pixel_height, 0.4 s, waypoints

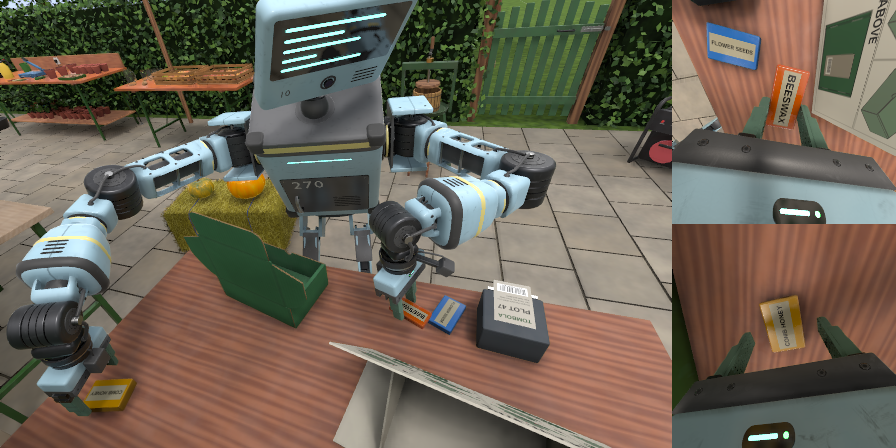R -536 599 292, -17 99 0, -2 0 100, 88. L 98 545 404, 12 99 -5, -64 4 -77, 39. Base. Camera 657, -5 62 79, 100 9 0

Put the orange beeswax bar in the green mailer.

R097383058500500500500 L355282118499550502498
